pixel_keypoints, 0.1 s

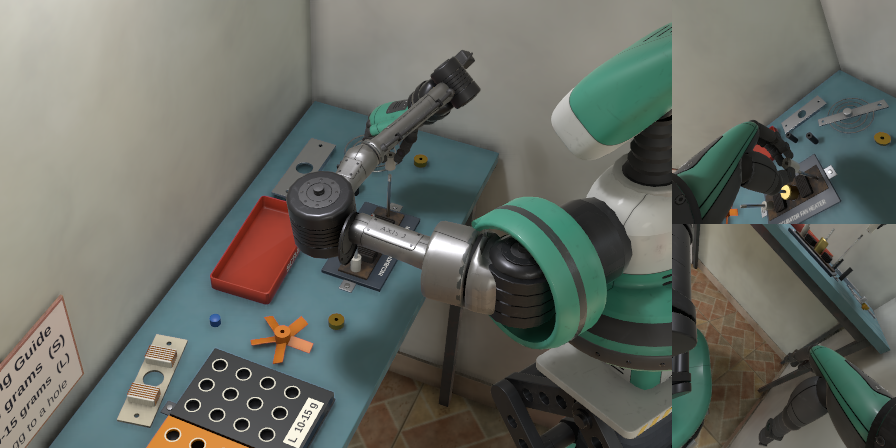R 465 98 1944, 0 71 70, -99 -12 12, 96, tips 15 -12 123, 21 106 124, 4 106 125, -12 107 122, -28 104 102. L 95 -120 1794, -1 71 70, 91 30 -29, 9, tips 16 -35 124, 24 -60 125, 6 -58 125, -10 -40 57, -21 -40 52. Base. Camera 2123, 0 -71 -70

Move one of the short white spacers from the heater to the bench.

R758509500t500500500m500500500r500500500l500500500 L563304517566388517554383515t500490497i499505498m501504499r500498499l500499499 B500500500
